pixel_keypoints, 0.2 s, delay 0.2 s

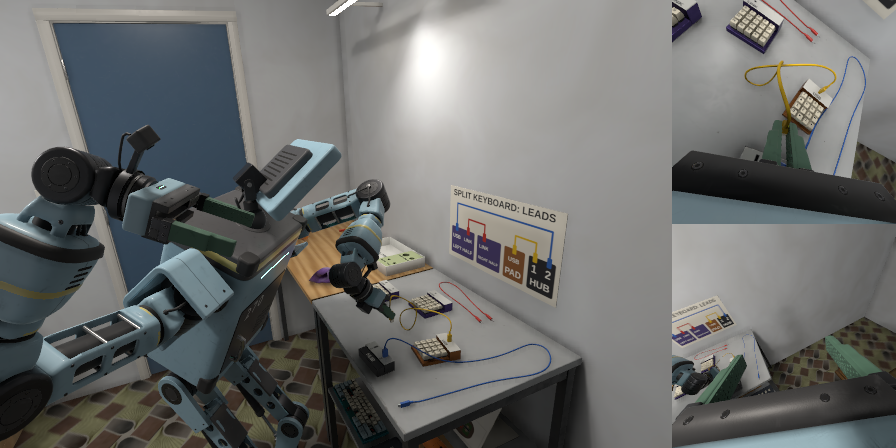R -135 9 486, 94 33 13, 3 29 -96, 110. L 161 273 1087, 65 63 43, 54 2 -84, 8. Base. Camera 738, -7 -95 -31

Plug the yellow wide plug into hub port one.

R312464499410489500387534500 L513627492538660500535655494 B500500500
